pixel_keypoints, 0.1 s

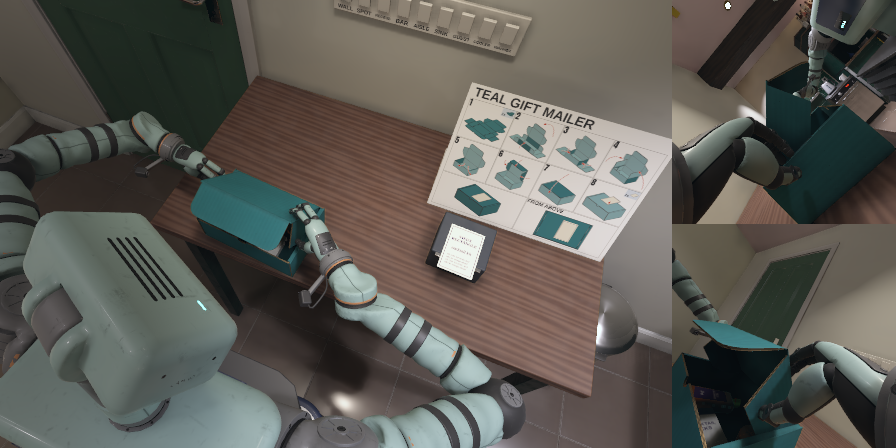R -80 7 860, -55 -17 82, -9 -96 -26, 52, tips 12 8 105, 18 73 106, 3 71 105. L -274 -92 973, 57 61 55, -70 2 71, 14, tips 13 -26 105, 17 -52 105, 3 -53 104. Base. Camera 1686, 2 -49 -87

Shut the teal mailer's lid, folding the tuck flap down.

R493512490460533483458477494t500497500i500501500m500503500 L343391519382446507386444516i501500500m501515494 B500500500
